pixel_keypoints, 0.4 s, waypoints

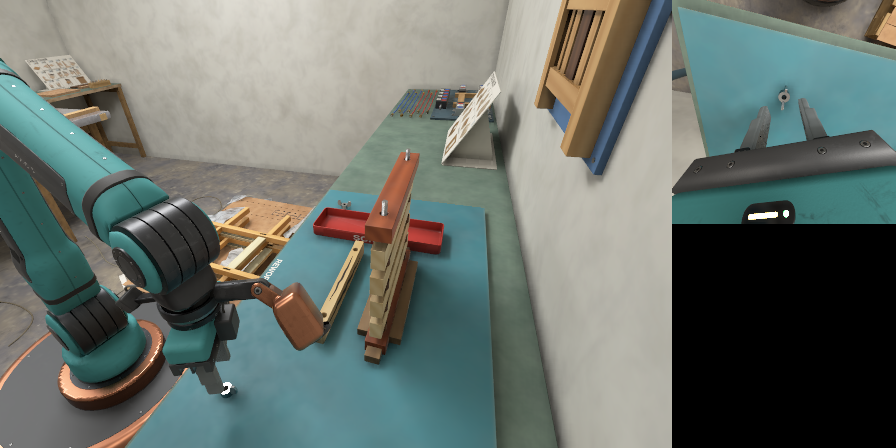R -170 209 476, 5 84 54, -9 -54 84, 40. Camera 1270, -4 -84 -54

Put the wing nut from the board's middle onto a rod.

R368660556385768551392712546
